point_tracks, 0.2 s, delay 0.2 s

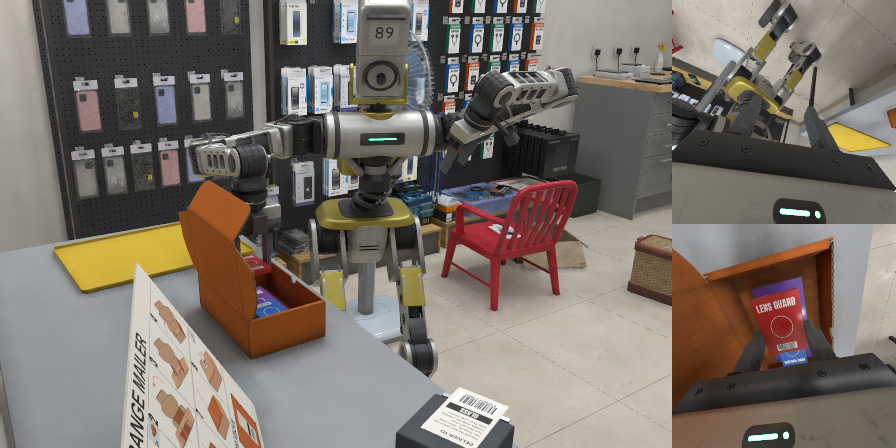R -166 78 1219, -1 94 34, 84 -18 51, 54. L 275 -142 1428, -28 67 69, -71 33 -62, 60. Base. Camera 602, 1 -94 -34
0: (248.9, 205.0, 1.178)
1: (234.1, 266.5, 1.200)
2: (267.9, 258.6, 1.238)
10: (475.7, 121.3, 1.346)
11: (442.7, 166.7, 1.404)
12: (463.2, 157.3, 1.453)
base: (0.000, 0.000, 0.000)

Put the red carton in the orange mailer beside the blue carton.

0: (249.4, 228.7, 1.195)
1: (237.2, 288.4, 1.220)
2: (266.0, 281.1, 1.253)
10: (475.8, 121.4, 1.346)
11: (442.9, 166.7, 1.403)
12: (463.3, 157.4, 1.453)
